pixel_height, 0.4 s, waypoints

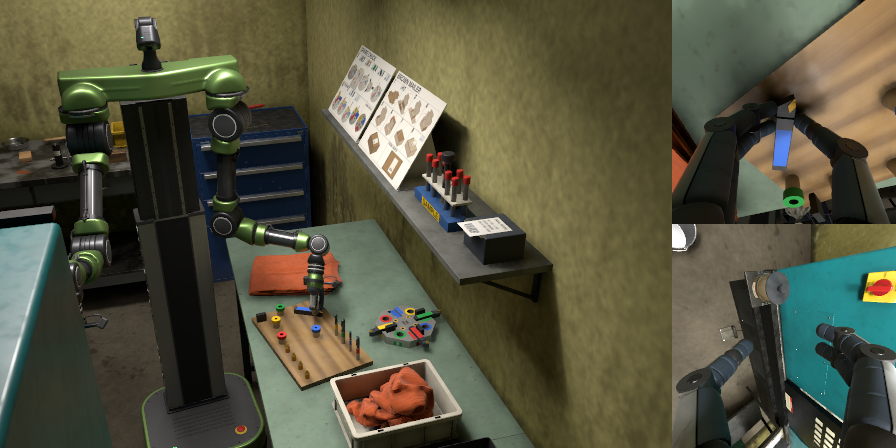R -636 1018 1208, 17 74 -65, 20 -67 -71, 70, tips 0 -44 146, 12 43 147, -12 43 147. L -91 1343 1942, 0 100 0, -22 0 -98, 17, tips 0 19 146, 12 -15 147, -12 -15 147. Base. Camera 1386, -1 46 89, 100 1 0

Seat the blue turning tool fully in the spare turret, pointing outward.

R075374368500500500501t500499500i500501500m500501500 L316304062499505499483t500473487i500522490m500520490 B500500500
